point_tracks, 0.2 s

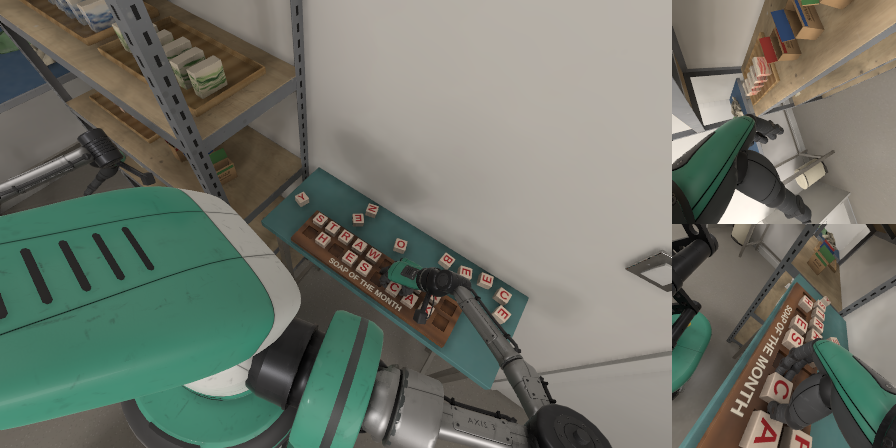R 166 181 883, -3 48 88, -79 -54 27, 34, tips 15 21 125, 24 69 126, 6 70 126, -10 42 56, -22 42 51. L -620 -120 808, -72 52 46, 2 68 -73, 96, tips 15 12 123, 21 -106 124, 4 -106 125, -13 -107 122, -28 -104 102. Base. Camera 879, 5 -52 -85
0: (401.8, 271.7, 0.778)
1: (400.7, 291.6, 0.876)
2: (384.9, 280.3, 0.890)
3: (0.015, 0.021, 0.125)
4: (0.024, 0.069, 0.126)
5: (0.006, 0.070, 0.126)
6: (-0.010, 0.042, 0.056)
7: (-0.022, 0.042, 0.051)
10: (118.2, 149.0, 0.753)
11: (87.7, 190.8, 0.766)
12: (111.3, 165.4, 0.850)
13: (0.015, 0.012, 0.123)
14: (0.021, -0.106, 0.124)
15: (0.004, -0.106, 0.125)
16: (-0.013, -0.107, 0.122)
17: (-0.028, -0.104, 0.102)
base: (0.000, 0.000, 0.000)

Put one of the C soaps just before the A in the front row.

0: (402.4, 271.1, 0.773)
1: (401.9, 291.6, 0.871)
2: (384.7, 279.4, 0.887)
3: (0.015, 0.018, 0.125)
4: (0.024, 0.072, 0.126)
5: (0.006, 0.073, 0.126)
6: (-0.011, 0.042, 0.056)
10: (118.4, 148.9, 0.753)
11: (87.8, 190.7, 0.766)
12: (111.4, 165.4, 0.850)
